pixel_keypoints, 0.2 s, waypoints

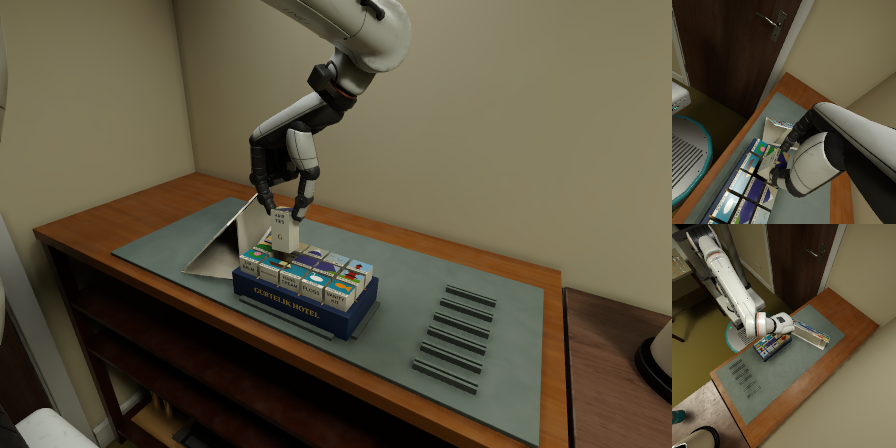R -89 -29 616, -4 94 35, -88 -19 43, 19, tips 22 38 177, 22 93 178, 9 64 89, -15 60 80, -31 59 72. Base. Camera 436, 5 -89 -46

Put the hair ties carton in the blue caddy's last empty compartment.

R446383515453489519442486508t501509498i501492498m500500500r500500500l501500501 B500500500
